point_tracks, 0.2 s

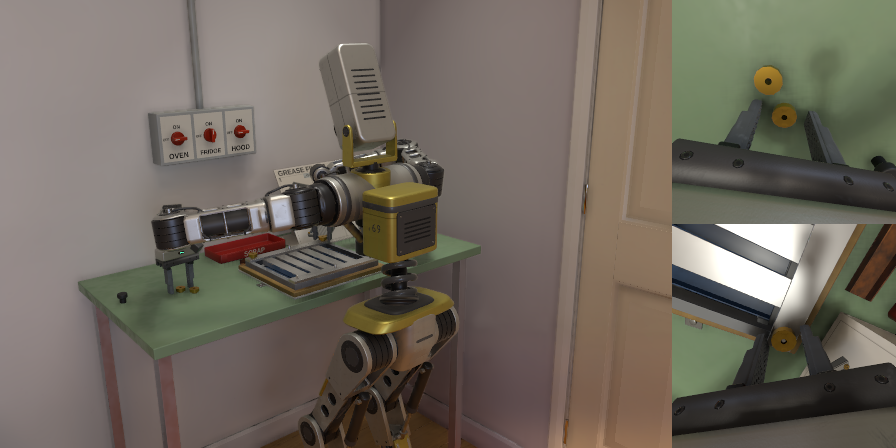R -44 40 2065, 3 96 27, -96 -5 29, 38. L -441 179 1770, 3 96 27, -73 21 -65, 51. Base. Camera 652, -3 -96 -27
0: (320.3, 199.9, 2.033)
1: (329.9, 235.6, 2.057)
2: (313.3, 234.7, 2.074)
10: (175.5, 245.9, 1.738)
11: (168.3, 289.5, 1.747)
12: (190.8, 282.7, 1.794)
base: (0.000, 0.000, 0.000)

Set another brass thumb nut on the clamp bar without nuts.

0: (320.3, 199.9, 2.033)
1: (329.9, 235.6, 2.057)
2: (313.3, 234.6, 2.074)
10: (175.4, 245.8, 1.738)
11: (174.2, 287.7, 1.759)
12: (185.0, 284.4, 1.781)
